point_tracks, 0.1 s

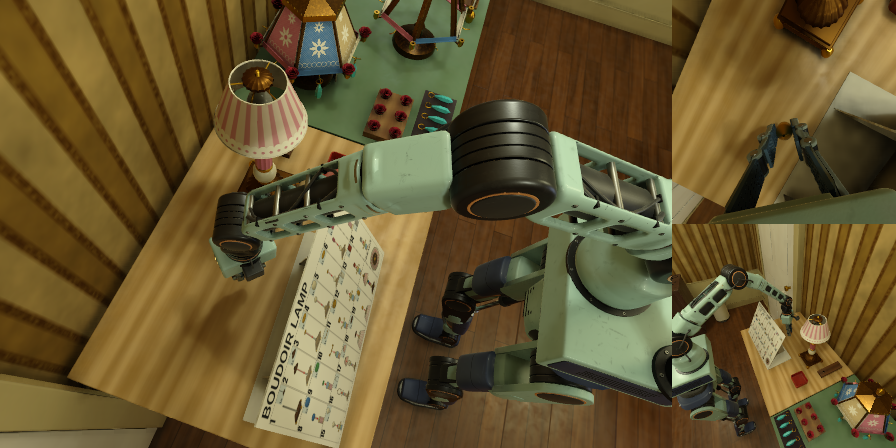R -176 91 861, -15 33 93, 89 -37 27, 25. Base. Camera 929, 11 -42 -90
0: (243.7, 252.4, 0.749)
1: (236.0, 272.9, 0.855)
2: (257.2, 263.9, 0.867)
base: (0.000, 0.000, 0.000)

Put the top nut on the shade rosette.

0: (241.9, 234.7, 0.708)
1: (235.3, 259.1, 0.814)
2: (255.1, 249.5, 0.825)
